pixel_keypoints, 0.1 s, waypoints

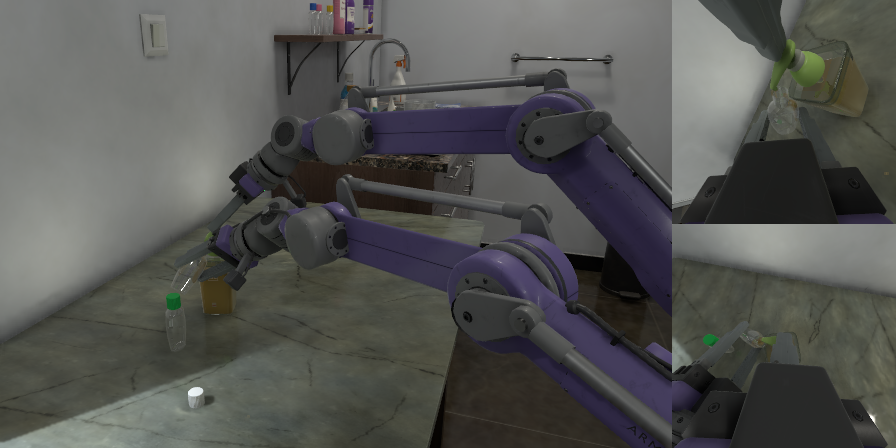R -227 2 1028, -68 62 39, 23 -33 92, 0. L -261 82 994, -76 34 55, 64 54 55, 42. Camera 524, 1 -94 -33

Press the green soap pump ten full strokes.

R417445505376513501382505506 L399535505368576503344553506
